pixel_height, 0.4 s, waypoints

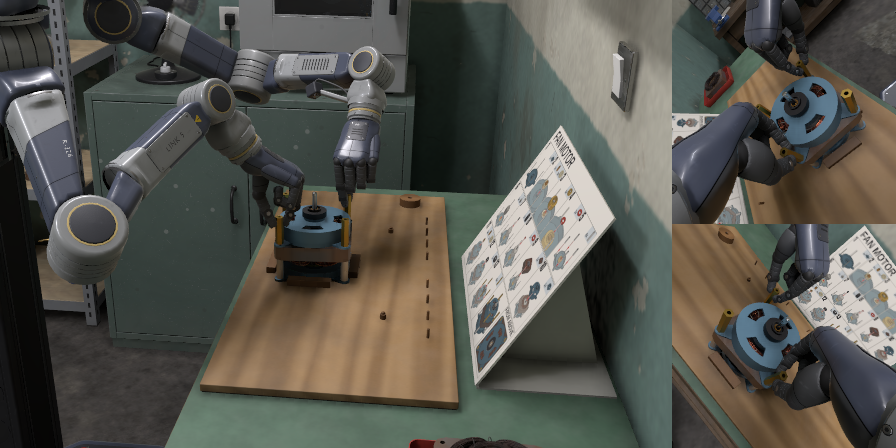R -87 517 1232, 0 100 0, 96 0 28, 0, tips 15 36 123, 18 58 125, 7 44 64, -10 41 57, -21 41 52. L 28 517 1338, 0 100 1, 24 -1 97, 0, tips 15 -36 124, 17 -58 125, 7 -44 64, -10 -42 57, -21 -40 52. Base. Camera 643, 1 39 92, 100 -2 0

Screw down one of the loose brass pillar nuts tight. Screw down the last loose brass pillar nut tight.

R278218126499557500501t504514495i501483493m500501498r500500500l500500500 L346197126499556500500t502485495i501515494m500500499r500500499l500500500 B500500500
